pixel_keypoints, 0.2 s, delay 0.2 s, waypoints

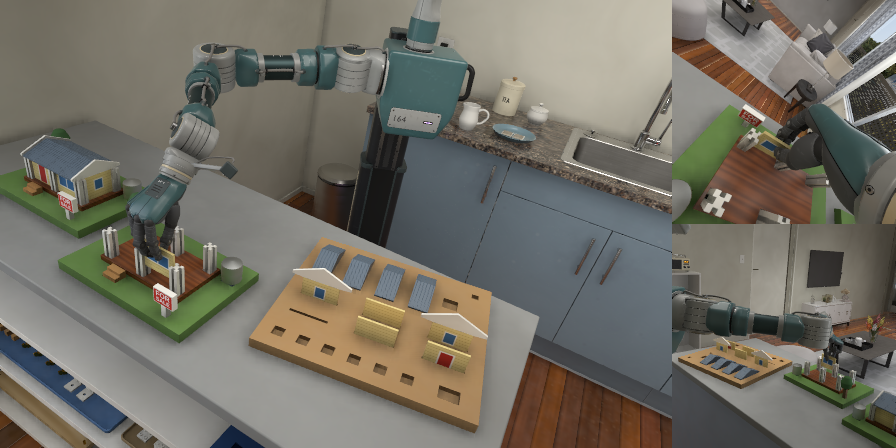R -333 49 899, -16 87 47, -47 35 -81, 2, tips 15 37 125, 24 55 126, 7 55 126, -10 40 63, -22 39 56. Base. Camera 1538, 15 -84 -53

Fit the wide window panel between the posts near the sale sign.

R322469514326549510320555515t500504499i500498499m500498499r500500501l501500501 B500500500
